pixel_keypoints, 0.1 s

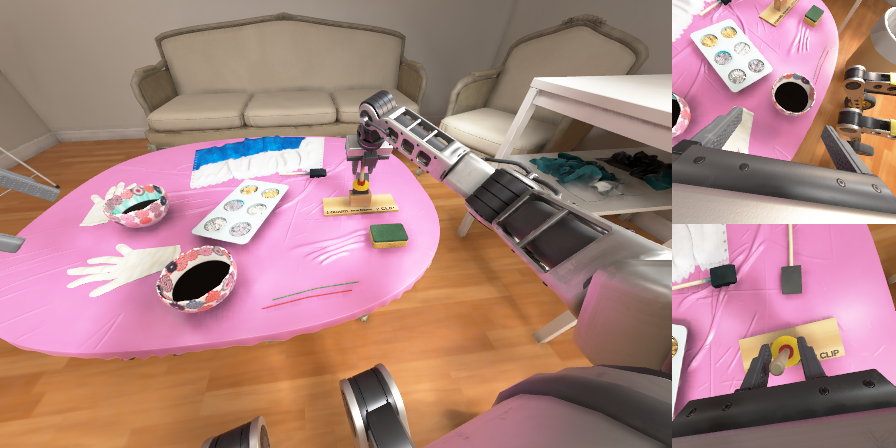R 78 -161 658, -4 35 94, 100 -6 7, 36. L -432 -13 315, 57 38 73, 44 61 -66, 110. Base. Head -20 42. Camera 911, 0 -74 -67

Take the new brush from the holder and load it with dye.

R532360498516411489535410489 B500500500
